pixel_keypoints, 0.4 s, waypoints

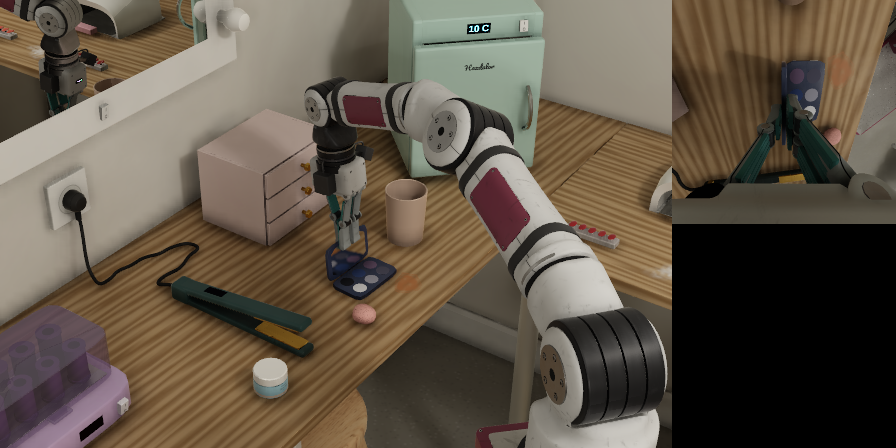R 15 19 1912, 10 87 48, 77 24 -59, 5. Camera 1133, -1 -84 -54

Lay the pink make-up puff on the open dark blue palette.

R501422500497510503519520497
